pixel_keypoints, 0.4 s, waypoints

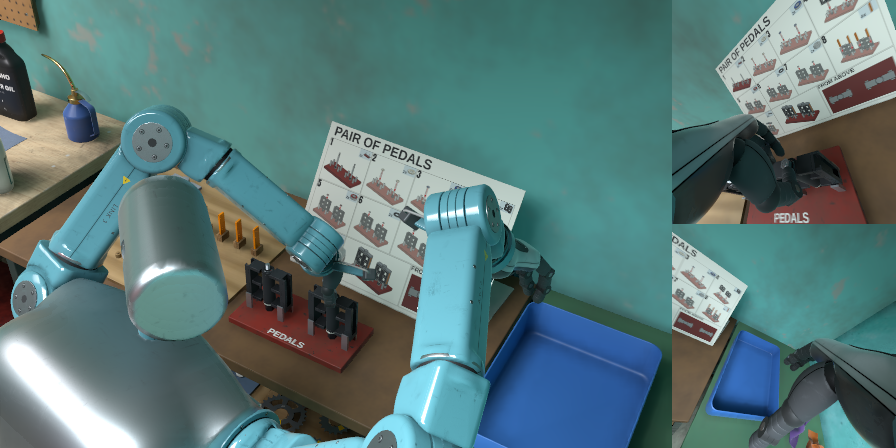R 213 107 1031, -1 80 61, 83 -33 45, 96, tips 15 -12 123, 21 106 124, 4 106 125. L -6 125 1405, 0 80 61, -11 60 -79, 10, tips 18 -29 106, 17 -65 107, 6 -43 74. Base. Camera 1067, 1 -80 -60

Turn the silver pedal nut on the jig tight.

R675513500t500500500 L495527499499610502490600496t500500500i500500500m500500500
